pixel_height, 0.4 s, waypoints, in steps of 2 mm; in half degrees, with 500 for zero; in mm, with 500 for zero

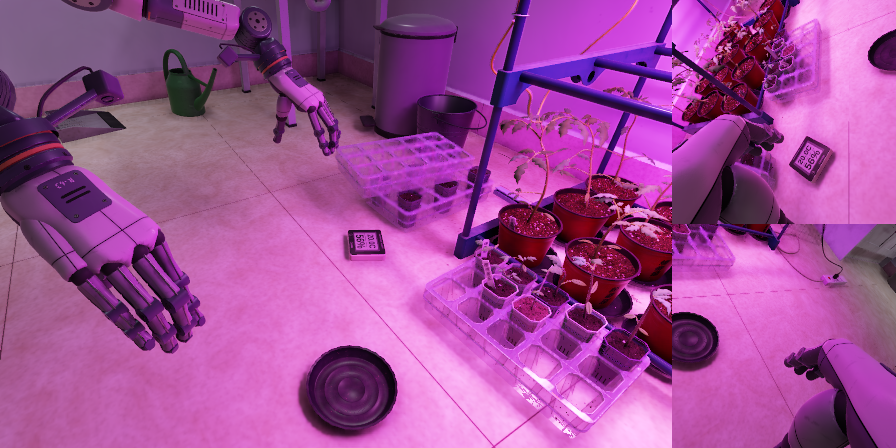R -184 278 263, 0 100 0, 90 0 -45, 96, tips 15 -12 123, 21 106 124, 4 106 125, -13 107 122, -28 104 102. L -65 314 719, 0 100 0, -89 0 45, 96, tips 15 12 123, 21 -106 124, 4 -106 125, -13 -107 122, -28 -104 102. Camera 558, 0 58 81, 100 -1 0

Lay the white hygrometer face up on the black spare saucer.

R160338110 L302169092
